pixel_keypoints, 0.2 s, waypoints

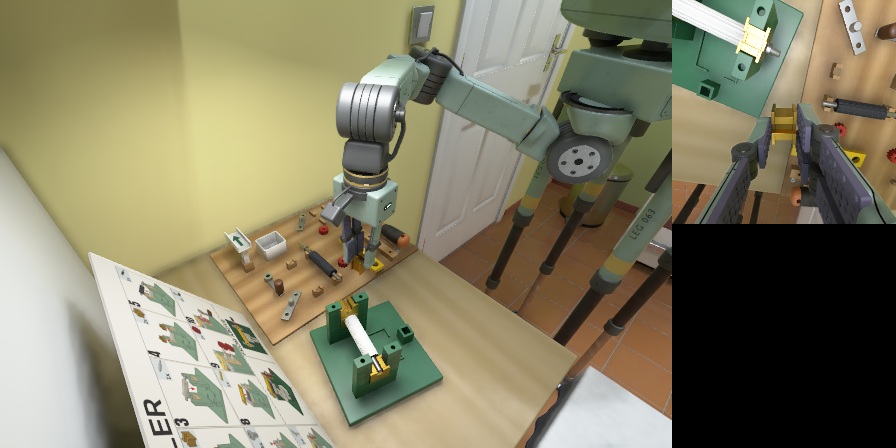R 44 52 558, 1 78 62, -75 -41 53, 21. Base. Camera 532, -1 -78 -62

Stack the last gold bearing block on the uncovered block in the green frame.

R542496312540597345531585333 B500500500
